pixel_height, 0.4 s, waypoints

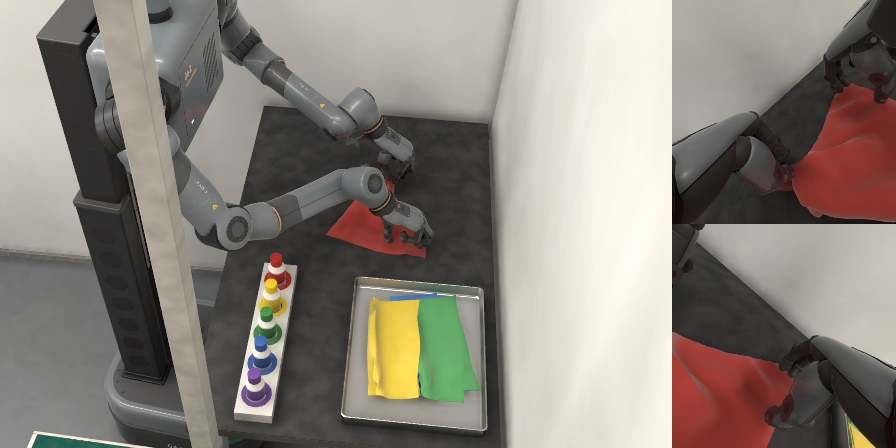R 198 1461 1296, 1 100 -1, 100 -1 -6, 55, tips 17 11 124, 27 82 125, 6 83 125, -13 40 67. L 179 1430 1475, 0 100 -1, -98 0 20, 0, tips 16 -35 122, 24 -49 124, 6 -52 122, -14 -43 56. Base. Camera 1492, 2 74 68, 100 -2 0

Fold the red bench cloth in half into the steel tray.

R404240024500500500501t500500500i500500500m500500500r500500500 L393176062t504475490i499515493m500504498r500500500
